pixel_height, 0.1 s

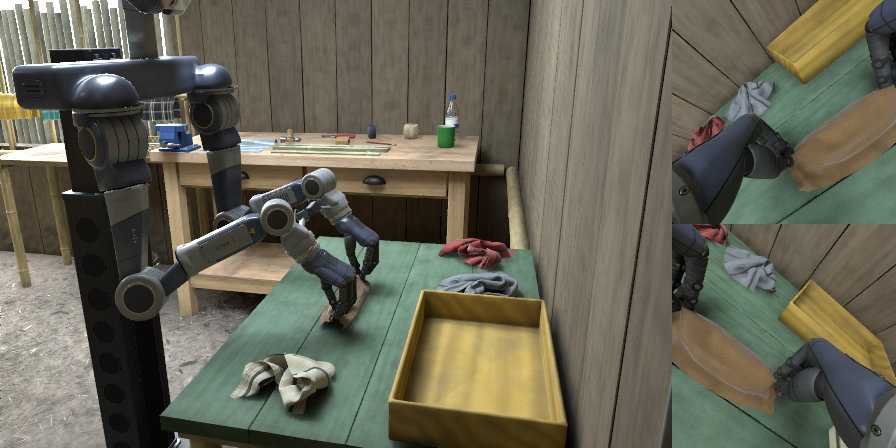R -7 534 1098, 1 100 7, 99 0 -16, 0, tips 16 42 125, 24 52 126, 4 50 126, -12 47 122, -28 49 109. L 47 535 1285, -3 100 -7, -93 0 36, 0, tips 15 -41 125, 22 -53 127, 5 -50 125, -13 -47 122, -28 -49 110. Base. Camera 580, -1 30 95, 100 2 0

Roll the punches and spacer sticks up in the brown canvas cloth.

R337306047t502531485i496482492m501492496r500501500l500501500 L360271047t503470486i498520492m500507496r500499500l500500500 B500500500
